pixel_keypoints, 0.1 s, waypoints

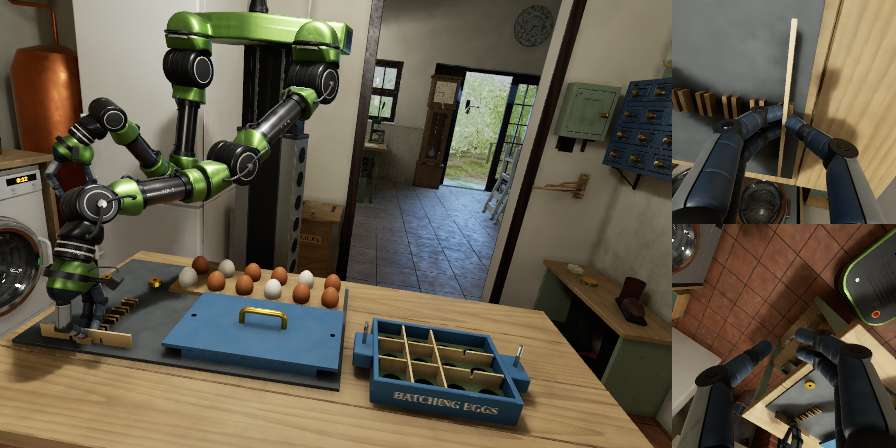R -719 -85 1006, -22 95 23, 75 2 66, 25, tips 0 -22 145, 12 20 146, -12 20 146. L -474 197 700, -10 90 42, -9 41 -91, 0, tips 0 9 144, 12 -7 146, -12 -7 147. Base. Camera 501, 12 -94 -32

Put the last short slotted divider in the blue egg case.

R239387500224451497248453502t500500500i500500500m500500500 L235533474242624471251612480t500486493i500512495m500513494 B500500500
